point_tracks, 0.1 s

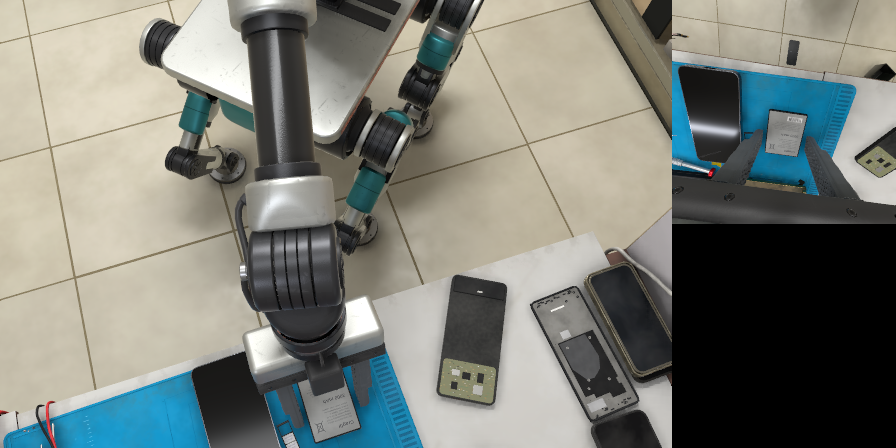R -8 203 775, 9 61 78, 95 -29 12, 66. Camera 814, 0 -39 -92
0: (316.2, 352.8, 0.681)
1: (291.4, 414.3, 0.770)
2: (363.8, 390.2, 0.780)

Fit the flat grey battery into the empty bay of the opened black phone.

0: (316.4, 353.0, 0.683)
1: (291.7, 414.5, 0.772)
2: (363.9, 390.4, 0.782)
